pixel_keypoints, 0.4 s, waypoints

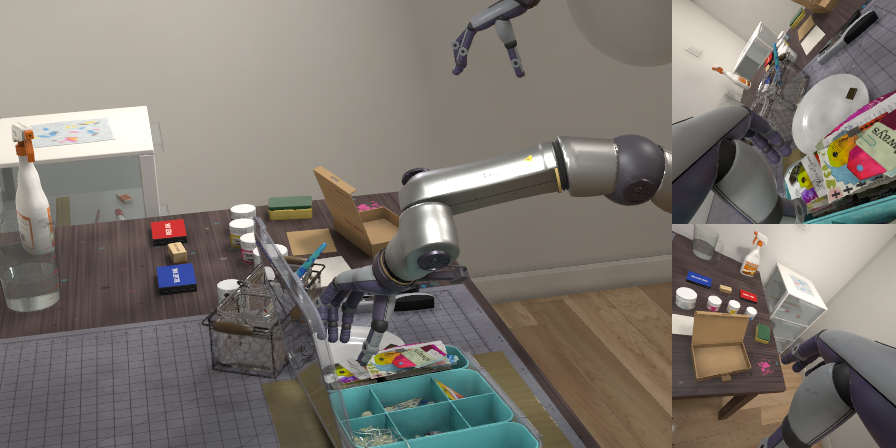R 304 -310 2235, 4 93 36, -91 -11 39, 106, tips 16 -12 136, 28 115 137, 5 116 138, -18 116 134. L 24 178 1657, -26 93 28, 49 37 -78, 53, tips 16 -16 136, 26 -86 138, 6 -87 137, -15 -87 134. Camera 873, -4 -93 -36

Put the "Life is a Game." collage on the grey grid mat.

R651178500 L533597508523723509500690507t500500500i500500500m500501500r500500500
